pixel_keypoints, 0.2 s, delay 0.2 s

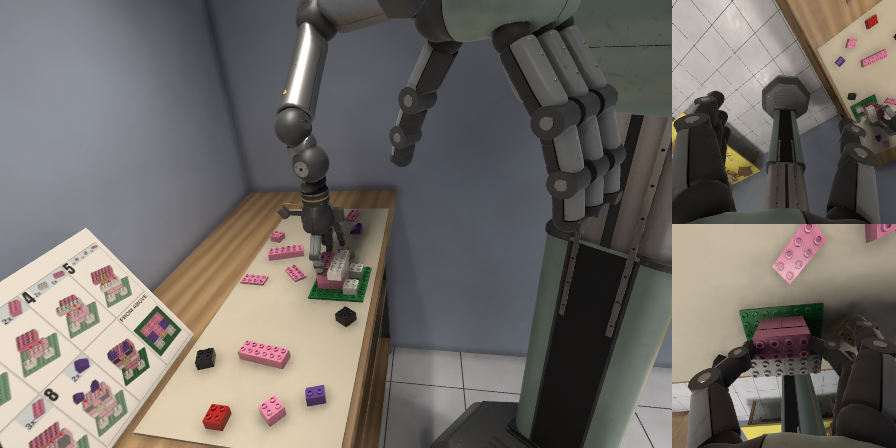R -26 80 887, 11 87 47, 24 -49 84, 56, tips 0 -40 144, 23 78 145, 0 34 146, -23 78 145. L 103 -42 275, 11 88 46, -60 -31 73, 126, tips 0 76 145, 23 -74 147, 0 -74 147, -23 -74 147. Base. Camera 555, -11 -88 -46

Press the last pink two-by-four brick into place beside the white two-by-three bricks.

R482490509486569516492546501t500535489i500500500m500450476r500500500 L651131501566389501748450501 B500500500
